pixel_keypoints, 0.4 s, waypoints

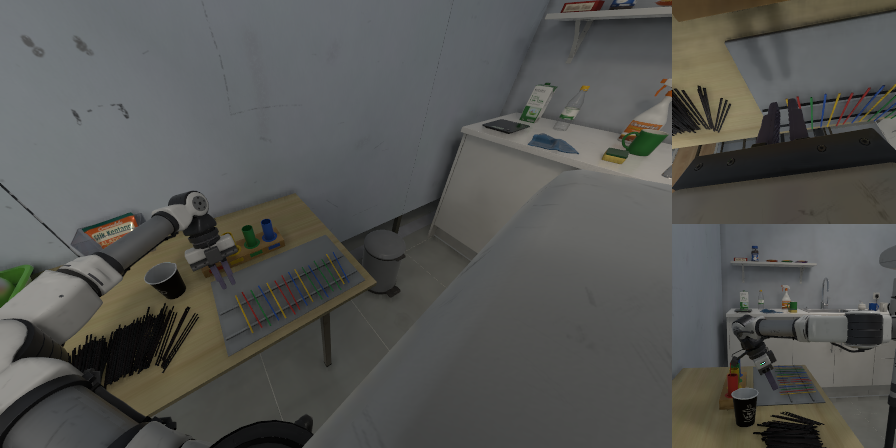R -299 159 616, 26 91 32, 80 -39 46, 13. Base. Camera 570, 0 -77 -64

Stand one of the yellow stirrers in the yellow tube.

R378544517390603516402594515 B500500500
